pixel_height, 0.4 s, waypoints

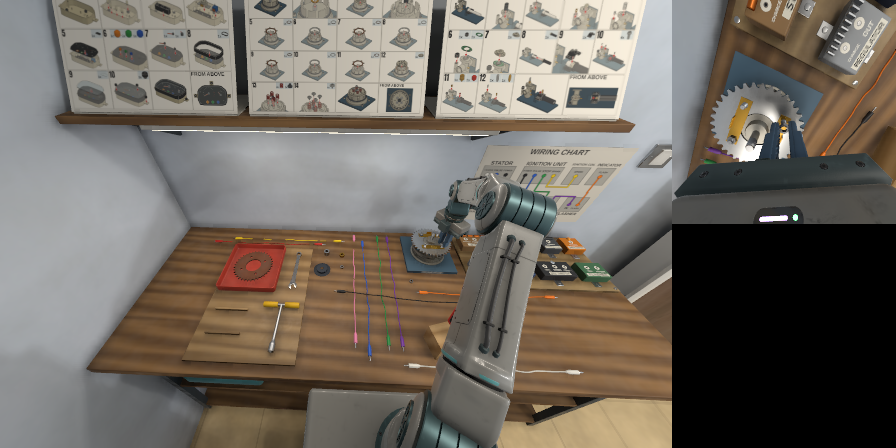R 404 647 635, 1 100 0, 46 -1 -89, 12. Base. Head 2 41. Camera 761, 0 66 75, 100 0 0

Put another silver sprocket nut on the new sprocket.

R442243105500501500488 B500500500
